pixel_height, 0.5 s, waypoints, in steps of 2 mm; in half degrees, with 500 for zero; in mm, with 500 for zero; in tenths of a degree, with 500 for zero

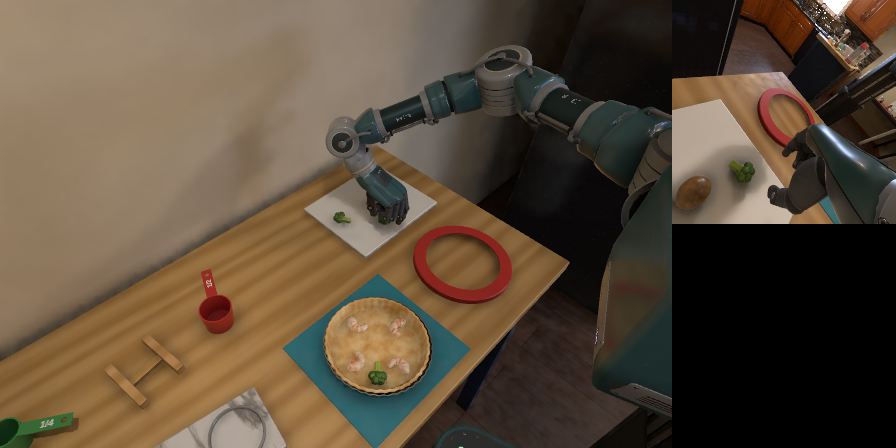R 118 713 720, 1 100 -1, 90 -1 -43, 29, tips 15 17 124, 15 78 125, 6 44 74, -10 40 66, -22 39 60. Base. Camera 1603, 0 72 70, 100 0 0

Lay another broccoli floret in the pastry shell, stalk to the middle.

R385204440501505501501t500500500i500500500m500500500r500500500l500500500 B500500500
